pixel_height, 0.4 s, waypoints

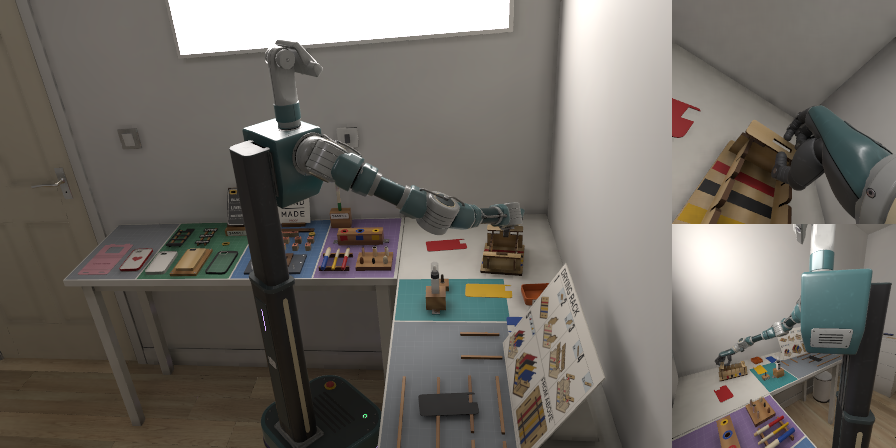R 483 1035 1829, 10 93 35, 28 -36 89, 10, tips 18 29 107, 18 63 108, 7 45 63, -10 43 56, -22 42 51. Base. Camera 1115, -5 46 89, 99 11 0

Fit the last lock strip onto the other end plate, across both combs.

R505231068498498503490t501514493i502485492m500500500r500500500l500500500
